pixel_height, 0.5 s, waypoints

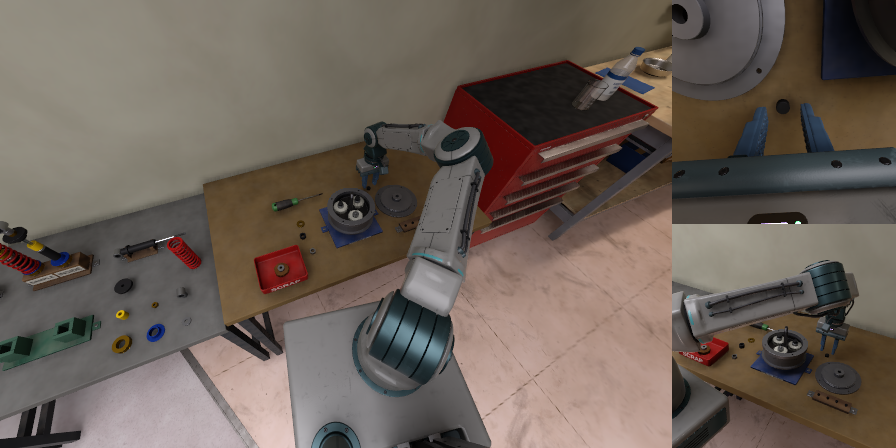R 132 760 718, -1 100 -1, -92 -1 -39, 34. Base. Head -12 55. Camera 797, 0 82 57, 100 0 0

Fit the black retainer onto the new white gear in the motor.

R368186014501500500500 B500500500 E500500
